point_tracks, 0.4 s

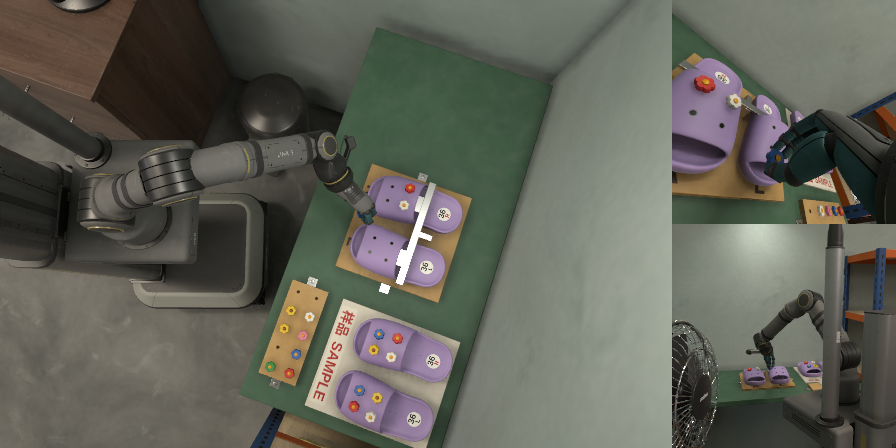R 62 -28 1136, 10 34 93, 67 67 -32, 17, tips 13 22 104, 18 52 105, 3 51 105. Base. Camera 1236, 0 -15 -99
0: (359.3, 189.8, 1.024)
1: (356.4, 205.7, 1.142)
2: (367.4, 216.2, 1.130)
3: (0.013, 0.022, 0.104)
4: (0.018, 0.052, 0.105)
5: (0.003, 0.051, 0.105)
base: (0.000, 0.000, 0.000)

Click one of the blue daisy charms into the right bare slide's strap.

0: (383.0, 154.8, 1.046)
1: (383.2, 178.6, 1.159)
2: (391.6, 182.0, 1.152)
3: (0.014, 0.033, 0.102)
4: (0.018, 0.045, 0.103)
5: (0.003, 0.046, 0.103)
